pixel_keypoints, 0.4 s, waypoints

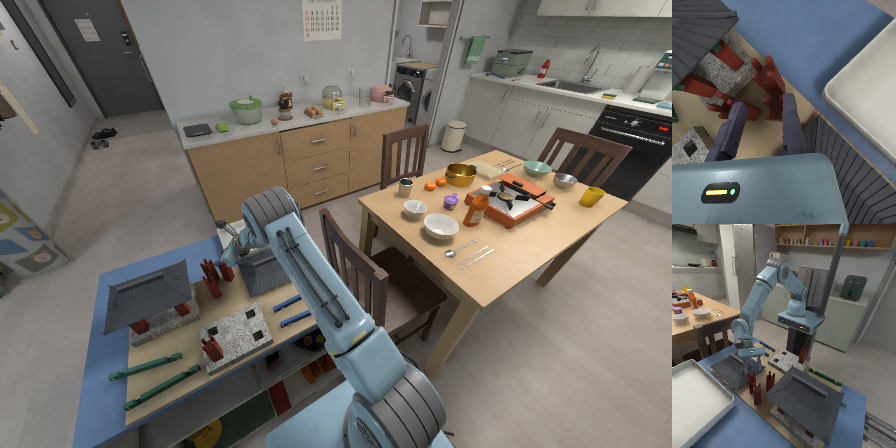R -405 104 902, -82 39 43, 9 -64 76, 43. Base. Camera 809, 0 -76 -65

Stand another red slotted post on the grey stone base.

R409523503384550504391531504 B500500500
